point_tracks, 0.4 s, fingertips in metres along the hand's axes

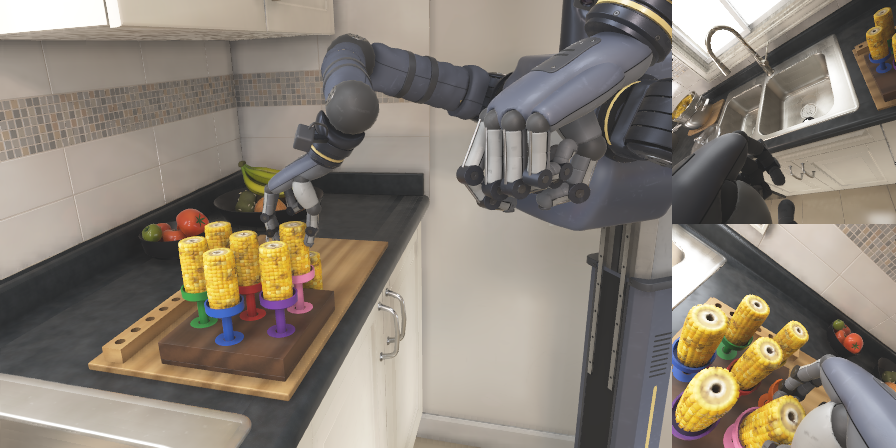R -66 20 827, 6 95 30, -88 -10 47, 36, tips 15 21 124, 24 71 125, 6 71 125, -10 43 56, -22 42 51. L 151 -7 419, 6 95 30, 99 -8 7, 6, tips 17 -32 106, 18 -63 108, 7 -43 74, -10 -40 66, -22 -39 60. Base. Camera 437, -6 -95 -31
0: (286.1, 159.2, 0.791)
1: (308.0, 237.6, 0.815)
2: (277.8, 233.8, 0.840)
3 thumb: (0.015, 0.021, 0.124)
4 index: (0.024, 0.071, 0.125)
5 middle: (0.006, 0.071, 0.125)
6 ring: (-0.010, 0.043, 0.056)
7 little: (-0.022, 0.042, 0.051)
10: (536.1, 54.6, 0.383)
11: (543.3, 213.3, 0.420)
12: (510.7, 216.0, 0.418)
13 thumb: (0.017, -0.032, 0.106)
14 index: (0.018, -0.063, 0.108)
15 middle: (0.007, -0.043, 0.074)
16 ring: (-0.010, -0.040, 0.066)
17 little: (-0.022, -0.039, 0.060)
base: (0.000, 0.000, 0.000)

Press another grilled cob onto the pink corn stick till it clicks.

0: (286.3, 163.4, 0.794)
1: (309.6, 241.6, 0.816)
2: (276.6, 237.3, 0.844)
3 thumb: (0.015, 0.017, 0.124)
4 index: (0.024, 0.075, 0.125)
5 middle: (0.006, 0.074, 0.126)
6 ring: (-0.010, 0.043, 0.055)
7 little: (-0.022, 0.041, 0.052)
10: (536.9, 54.5, 0.383)
11: (544.0, 213.2, 0.420)
12: (511.4, 215.9, 0.418)
14 index: (0.018, -0.062, 0.108)
15 middle: (0.007, -0.044, 0.073)
17 little: (-0.022, -0.040, 0.059)
